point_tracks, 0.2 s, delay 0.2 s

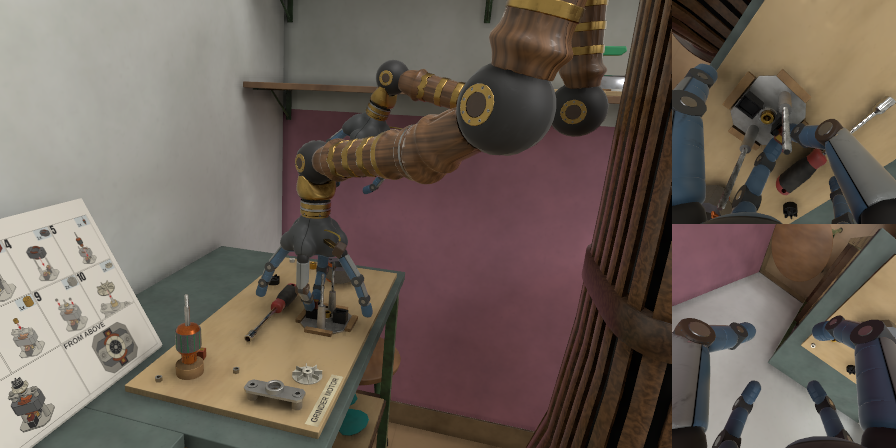R 35 -130 1296, -36 79 50, -51 28 -81, 104, tips 0 -62 179, 62 0 179, 0 62 179, -62 0 179. L -48 155 981, -4 96 27, -32 24 -92, 8, tips 0 14 178, 116 0 177, 0 -14 178, -116 0 177. Base. Camera 471, 4 -96 -27
0: (365.4, 135.8, 1.236)
1: (358.6, 170.4, 1.346)
2: (336.2, 179.6, 1.246)
3: (0.000, -0.062, 0.179)
4: (0.062, 0.000, 0.179)
5: (0.000, 0.062, 0.179)
6: (-0.062, 0.000, 0.179)
10: (313.4, 243.0, 0.948)
11: (308.9, 301.5, 0.968)
12: (314.0, 296.2, 0.994)
13: (0.000, 0.014, 0.178)
14: (0.116, 0.000, 0.177)
15: (0.000, -0.014, 0.178)
16: (-0.116, 0.000, 0.177)
base: (0.000, 0.000, 0.000)

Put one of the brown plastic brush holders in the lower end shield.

0: (365.2, 135.8, 1.236)
1: (358.4, 170.5, 1.346)
2: (336.1, 179.6, 1.246)
3: (0.000, -0.061, 0.179)
10: (313.6, 239.1, 0.946)
11: (309.9, 297.1, 0.969)
12: (313.5, 293.4, 0.987)
13: (0.000, 0.005, 0.173)
14: (0.115, 0.000, 0.177)
15: (0.000, -0.001, 0.171)
16: (-0.115, 0.000, 0.177)
